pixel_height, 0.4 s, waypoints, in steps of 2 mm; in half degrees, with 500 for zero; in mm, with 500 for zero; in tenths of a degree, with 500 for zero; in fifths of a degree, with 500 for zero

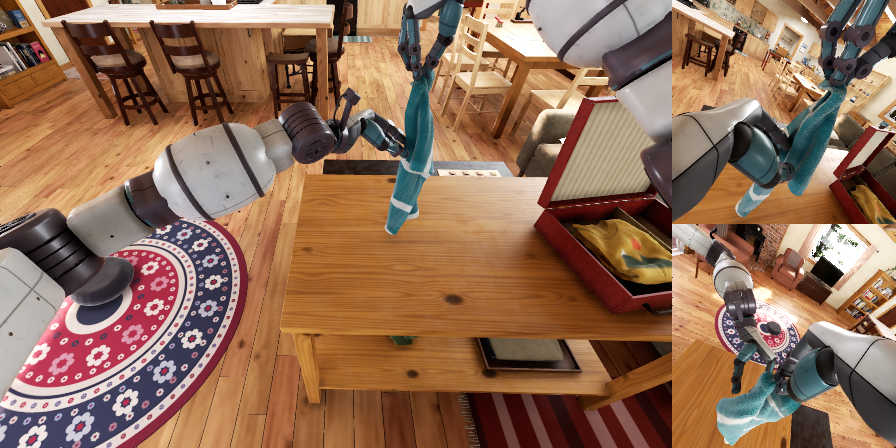R 171 187 630, -1 100 0, -98 -1 19, 0, tips 21 49 154, 31 63 155, 7 62 154. L 148 343 598, 87 50 0, -1 1 -100, 23, tips 21 -36 153, 30 -80 155, 6 -80 154. Base. Head 0 45. Camera 1449, 0 71 71, 100 0 0

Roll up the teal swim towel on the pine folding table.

R419068631500500500501t505538482i496475488m500489494 L401146552500500500499t500499500i500500500m500500499 B500500500
